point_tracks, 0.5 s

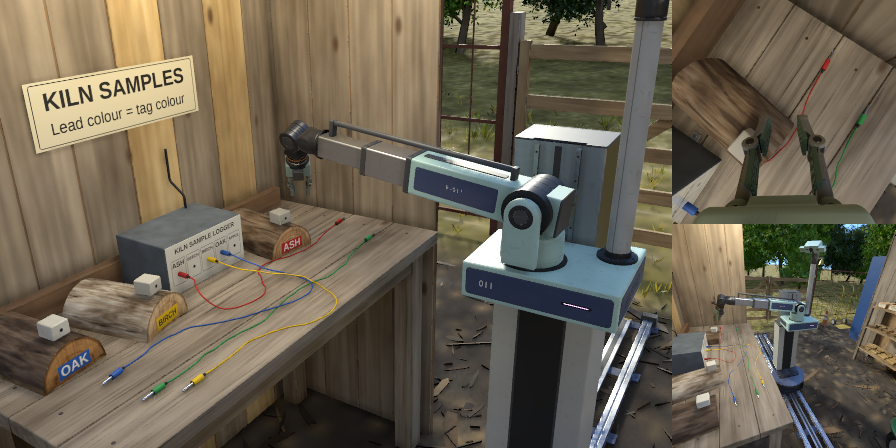R -111 -106 1995, 2 63 77, 100 -5 1, 34. Base. Camera 1680, -4 -93 -37
0: (296.8, 161.8, 1.902)
1: (290.7, 189.4, 1.995)
2: (308.0, 188.6, 1.995)
base: (0.000, 0.000, 0.000)

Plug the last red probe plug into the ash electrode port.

0: (317.6, 170.0, 2.011)
1: (317.5, 194.5, 2.111)
2: (333.0, 195.7, 2.094)
